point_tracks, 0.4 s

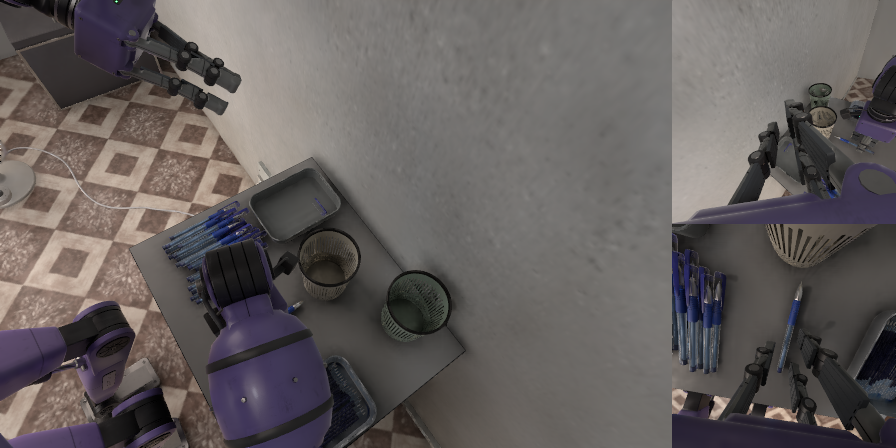R -134 173 684, -8 46 88, 59 73 -33, 28. L -154 -189 536, 83 40 39, -19 86 -47, 17. Camera 1347, 8 -46 -88
0: (249.1, 304.0, 0.578)
1: (249.5, 312.6, 0.692)
2: (264.3, 335.6, 0.675)
10: (128.1, 30.2, 0.489)
11: (215.8, 92.2, 0.527)
12: (224.7, 73.2, 0.545)

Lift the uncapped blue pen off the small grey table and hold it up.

0: (249.6, 307.5, 0.585)
1: (249.9, 315.4, 0.699)
2: (264.6, 338.2, 0.683)
10: (128.0, 30.1, 0.489)
11: (215.7, 92.0, 0.528)
12: (224.6, 73.0, 0.545)
